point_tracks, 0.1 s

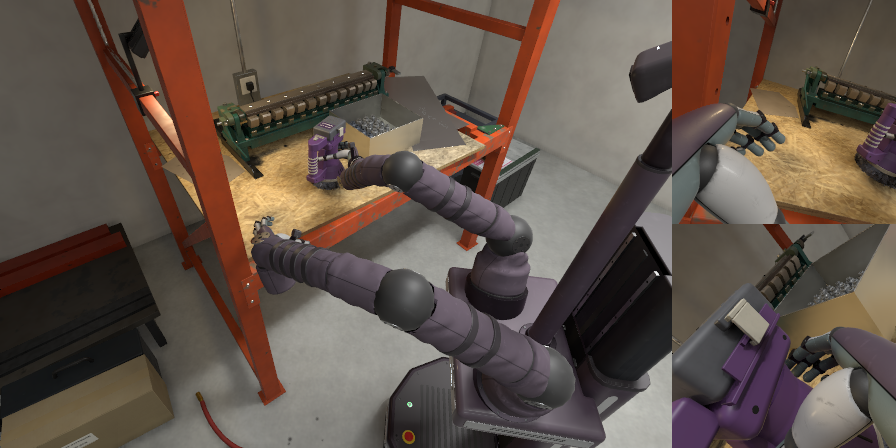R -29 -276 1448, -84 -15 52, 51 -54 67, 110, tips 12 -20 139, 21 104 142, 4 106 141, -12 106 136, -28 105 121. L -139 24 1105, 37 -12 92, 83 49 -27, 114, tips 15 24 137, 21 -110 140, 4 -109 140, -13 -110 136, -28 -111 118. Camera 922, -1 -73 -68
0: (354.8, 152.7, 1.386)
1: (318.3, 158.1, 1.404)
2: (336.2, 144.0, 1.491)
3: (0.012, -0.020, 0.139)
4: (0.021, 0.104, 0.142)
5: (0.004, 0.106, 0.141)
6: (-0.012, 0.106, 0.136)
7: (-0.028, 0.105, 0.121)
10: (265.3, 237.5, 0.995)
11: (306.1, 242.7, 1.087)
12: (269.5, 220.0, 1.124)
13: (0.015, 0.024, 0.137)
14: (0.021, -0.110, 0.140)
15: (0.004, -0.109, 0.140)
16: (-0.013, -0.110, 0.136)
17: (-0.028, -0.111, 0.118)

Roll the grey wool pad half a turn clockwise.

0: (357.4, 153.4, 1.382)
1: (320.5, 159.1, 1.399)
2: (338.8, 144.5, 1.489)
3: (0.015, -0.027, 0.136)
4: (0.021, 0.110, 0.141)
5: (0.004, 0.110, 0.141)
6: (-0.012, 0.111, 0.136)
7: (-0.028, 0.109, 0.119)
10: (265.4, 237.3, 0.995)
11: (306.1, 242.6, 1.087)
12: (269.5, 219.9, 1.123)
14: (0.022, -0.110, 0.141)
